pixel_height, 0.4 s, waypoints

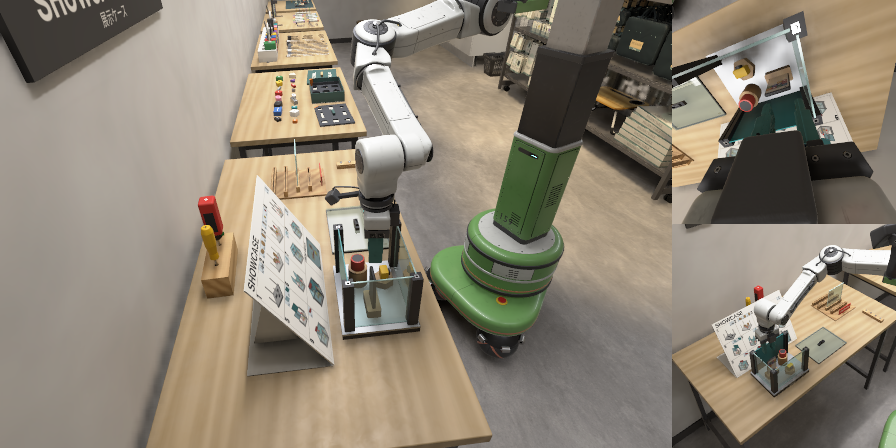R 63 550 630, 0 100 0, -3 0 -100, 31. Base. Camera 768, -2 60 80, 100 4 0

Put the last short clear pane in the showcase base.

R349215213500534500500 B500500500
